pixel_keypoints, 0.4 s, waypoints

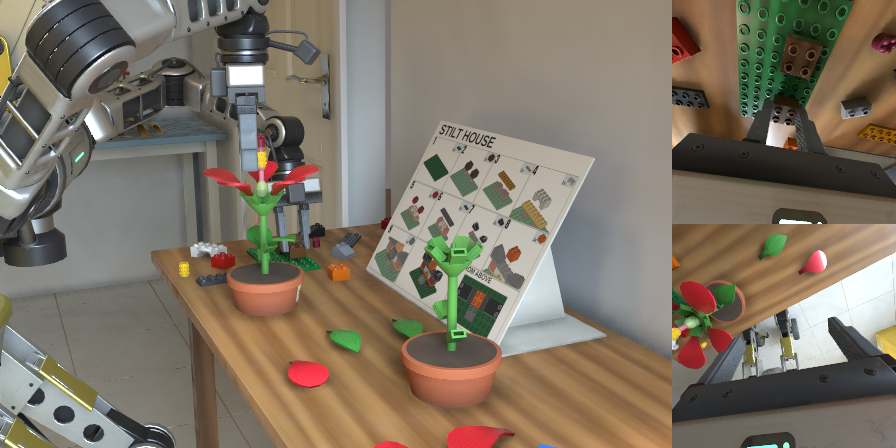R -117 -94 1126, 1 97 26, 13 25 -96, 110. L -77 38 1573, 10 99 4, 93 -11 36, 30. Base. Camera 475, -2 -97 -26

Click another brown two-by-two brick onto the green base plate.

R408258500 L453439502469534501448537503
